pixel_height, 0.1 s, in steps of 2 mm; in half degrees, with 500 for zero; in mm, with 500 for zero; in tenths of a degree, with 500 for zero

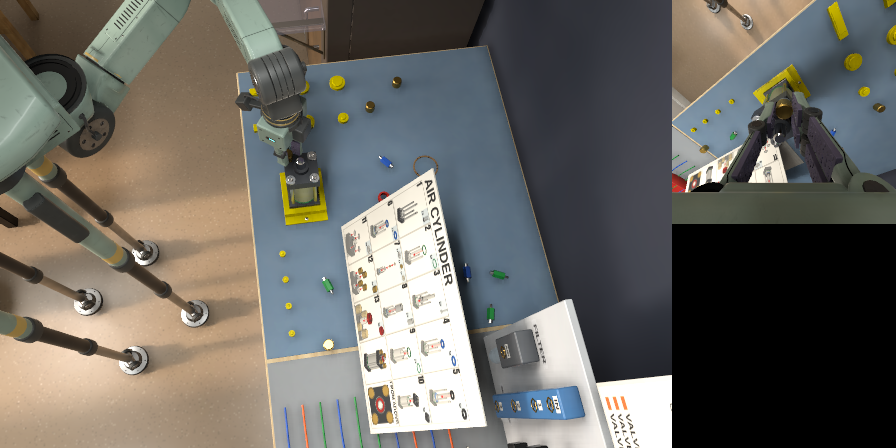R -72 937 468, 0 100 0, 45 1 90, 20. Base. Camera 1938, 2 95 33, 100 -2 0

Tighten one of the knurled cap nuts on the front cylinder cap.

R286151501501536499492 B500500500
